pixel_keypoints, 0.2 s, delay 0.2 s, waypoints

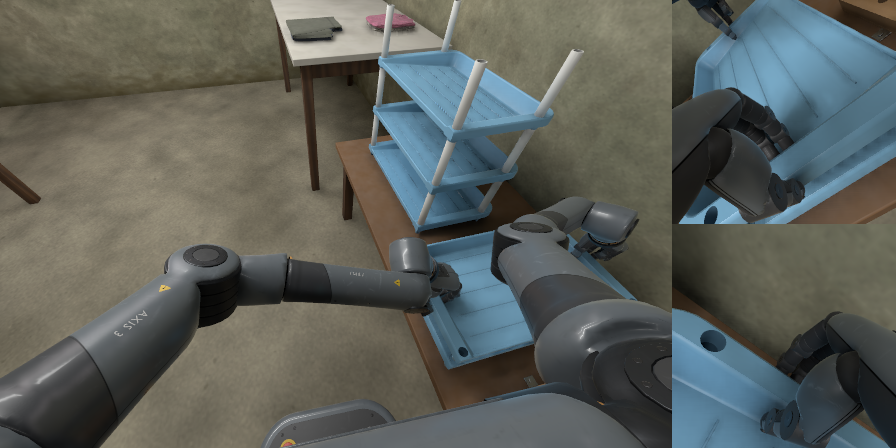R 693 87 753, 0 64 77, 97 -18 14, 30, tips 16 19 123, 25 66 125, 6 66 125, -13 41 57. L 245 184 666, 0 64 77, -97 18 -16, 30, tips 17 -26 123, 26 -73 124, 6 -73 124, -15 -72 121. Base. Head -10 50. Camera 1229, 0 -64 -77

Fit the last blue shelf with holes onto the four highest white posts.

R797476415753524427764521425t507553474i498472488m500473486r500500500 L617540414592586428607580425t507452473i498530489m500516495r501509498 B500500500
